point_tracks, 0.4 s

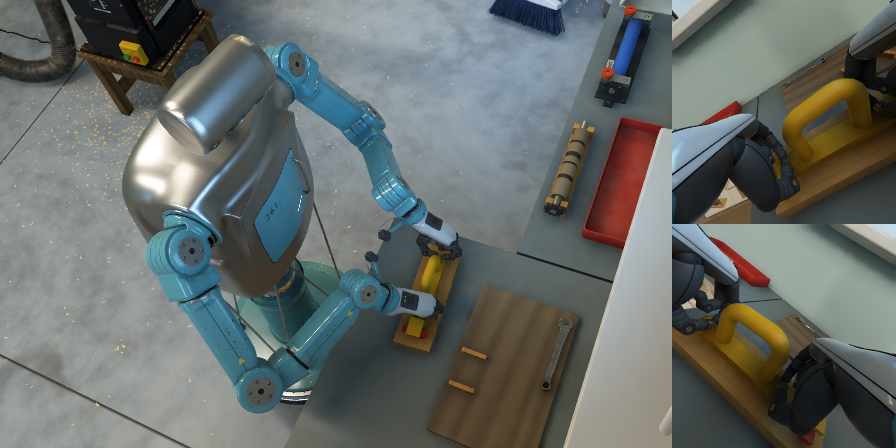R 196 197 1552, 23 36 91, 95 10 -28, 2, tips 18 33 106, 19 58 108, 7 43 71. L 246 80 1615, 15 65 74, -95 -12 29, 2, tips 18 -34 105, 19 -58 107, 6 -43 72. Base. Camera 1473, -16 -51 -84
0: (415.2, 296.6, 1.443)
1: (416.9, 309.6, 1.555)
2: (426.8, 311.0, 1.549)
3: (0.018, 0.033, 0.106)
4: (0.019, 0.058, 0.108)
5: (0.007, 0.043, 0.071)
10: (437.9, 223.9, 1.525)
11: (435.3, 256.4, 1.618)
12: (444.4, 257.6, 1.611)
13: (0.018, -0.034, 0.105)
14: (0.019, -0.058, 0.107)
15: (0.006, -0.043, 0.072)
base: (0.000, 0.000, 0.000)

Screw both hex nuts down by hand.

0: (410.8, 293.3, 1.448)
1: (418.6, 307.7, 1.556)
2: (425.3, 312.9, 1.547)
3: (0.018, 0.037, 0.104)
4: (0.019, 0.053, 0.105)
5: (0.007, 0.043, 0.067)
10: (443.1, 224.5, 1.521)
11: (436.6, 254.7, 1.618)
12: (443.2, 259.4, 1.608)
13: (0.018, -0.039, 0.104)
14: (0.020, -0.052, 0.105)
15: (0.006, -0.043, 0.068)
